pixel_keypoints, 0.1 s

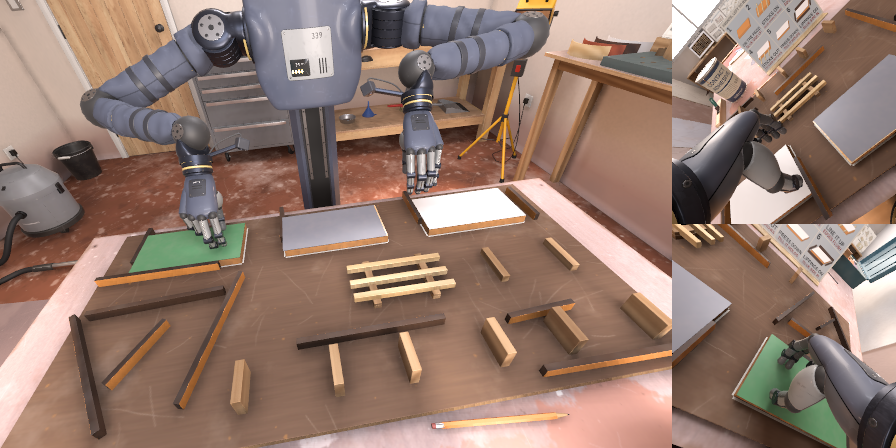R -262 22 694, 6 75 66, 15 65 -74, 39, tips 15 20 124, 24 74 125, 6 74 125, -10 40 66, -21 39 60. L 162 -102 676, 6 78 63, 0 -63 78, 70, tips 15 -5 124, 21 -89 125, 4 -90 125, -12 -90 121, -27 -90 109. Base. Camera 482, -6 -78 -63

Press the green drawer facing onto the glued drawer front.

R367453506387501509383531502t500500500i500500500m500500500r500500500l500500500 L577351500568414504576448496t500499500i500500500m500500500r500500500l499499499 B500500500
